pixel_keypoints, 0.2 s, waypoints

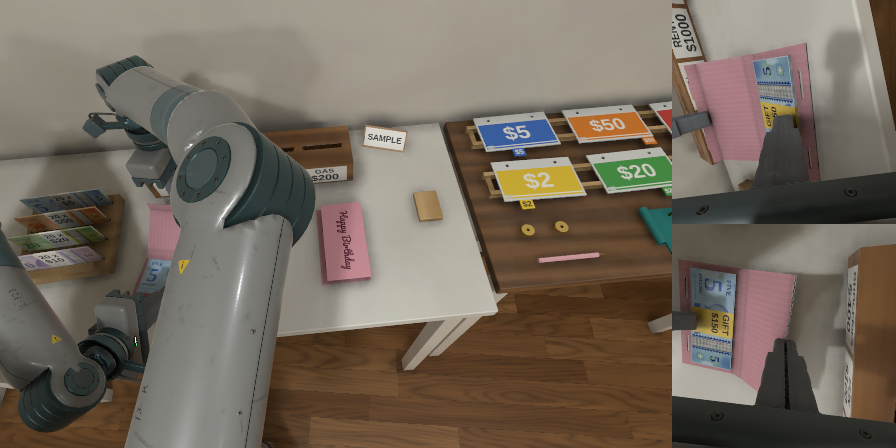R -292 -33 738, 1 63 78, 12 -77 62, 1. L -308 124 703, 10 -32 94, -6 94 32, 0. Base. Camera 1487, -2 -50 -87

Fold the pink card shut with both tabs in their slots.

R330428507355482529357473520 L298651507337607507336589505 B500501500
